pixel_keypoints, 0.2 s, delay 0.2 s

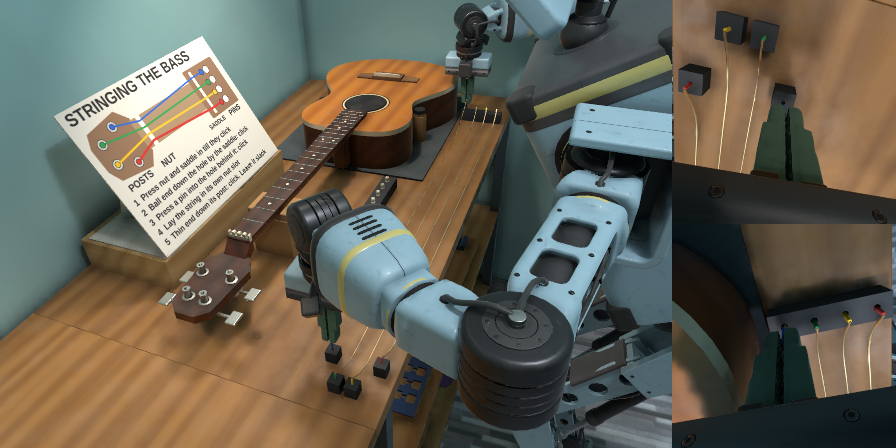R 356 -343 1484, 10 78 62, 91 17 -37, 3. L -8 165 835, 6 82 57, -91 -19 36, 2. Base. Camera 676, -8 -81 -59

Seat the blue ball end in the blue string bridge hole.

R631202469627270470632270472 L482508441483605447494609448
